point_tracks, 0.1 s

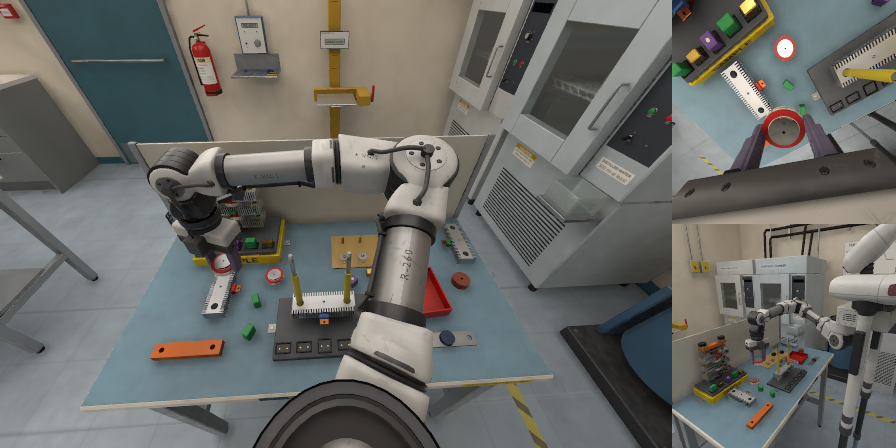R -244 83 536, -1 71 70, 96 21 -20, 52. Base. Camera 645, 0 -72 -69
0: (203.2, 221.6, 0.452)
1: (209.1, 257.3, 0.544)
2: (237.8, 265.2, 0.529)
base: (0.000, 0.000, 0.000)

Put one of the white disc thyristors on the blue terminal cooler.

0: (225.6, 207.3, 0.426)
1: (231.4, 247.2, 0.518)
2: (254.9, 256.1, 0.501)
